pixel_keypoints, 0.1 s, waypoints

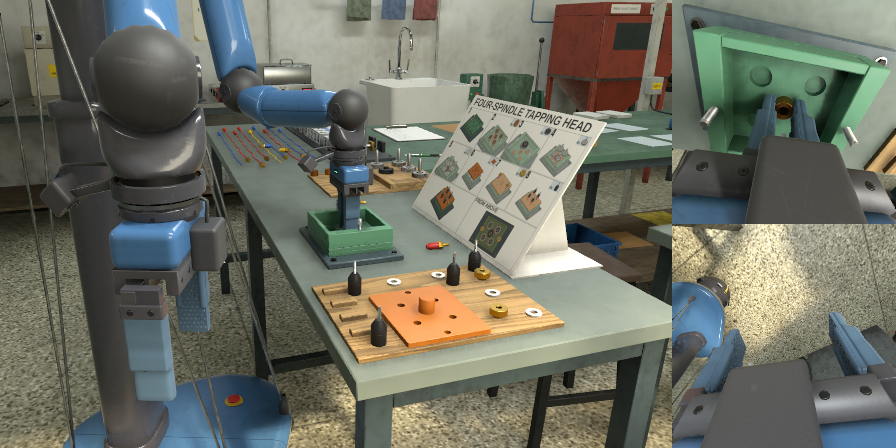R -136 106 482, 0 94 33, -4 33 -94, 94. L 25 -1 1119, 1 94 33, 30 31 -90, 20. Base. Camera 415, 0 -94 -33

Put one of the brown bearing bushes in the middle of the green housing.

R327484500 L511411500513501509510497493 B500500500
